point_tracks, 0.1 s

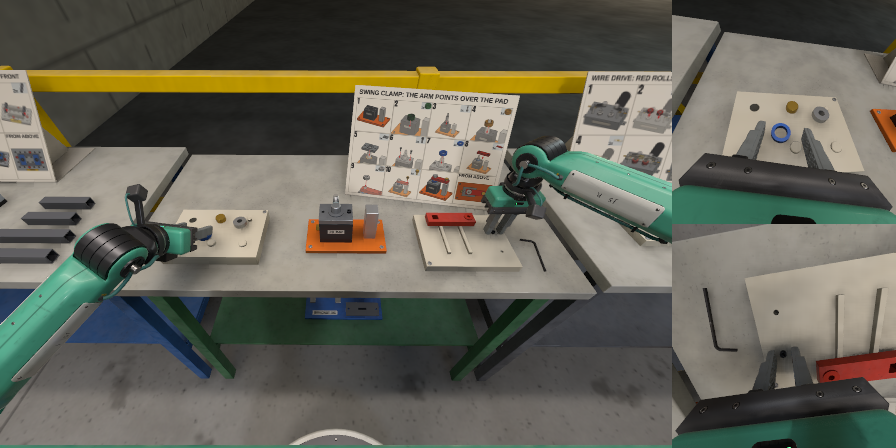R 399 12 708, -1 69 72, -100 1 -2, 22. L -327 12 651, 13 -16 98, 99 12 -12, 54. Base. Head 0 46. Camera 1374, 0 -69 -72
0: (516.3, 190.8, 0.621)
1: (501.8, 227.6, 0.709)
2: (485.4, 227.7, 0.708)
10: (154.3, 239.1, 0.533)
11: (208.7, 230.0, 0.646)
12: (179.1, 226.2, 0.655)
base: (0.000, 0.000, 0.000)
head: (0.000, 0.802)

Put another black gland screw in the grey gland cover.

0: (515.9, 191.6, 0.623)
1: (501.4, 228.2, 0.710)
2: (485.0, 228.4, 0.709)
10: (154.1, 239.1, 0.533)
11: (208.6, 230.0, 0.646)
12: (179.1, 226.2, 0.655)
